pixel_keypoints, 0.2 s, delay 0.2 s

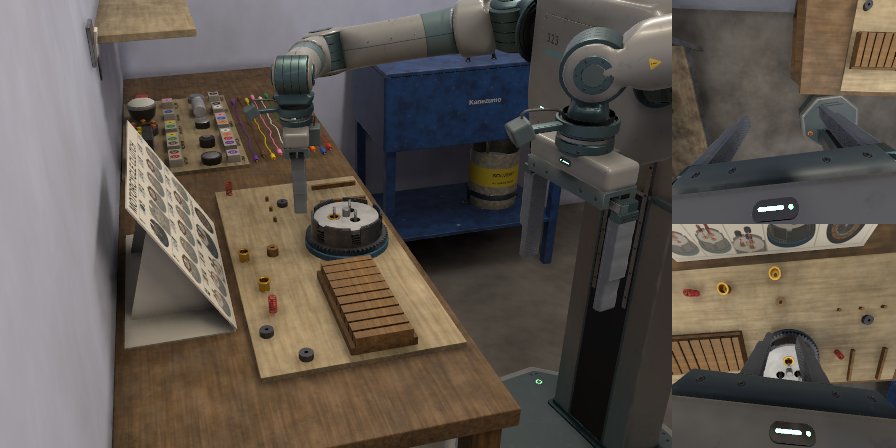R -71 -46 1447, 3 89 46, -3 -46 89, 44. L 284 59 895, 2 89 46, -41 -42 81, 128. Base. Camera 1552, -2 -89 -46

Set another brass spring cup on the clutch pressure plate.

R410404484408499485420477484 B500500500
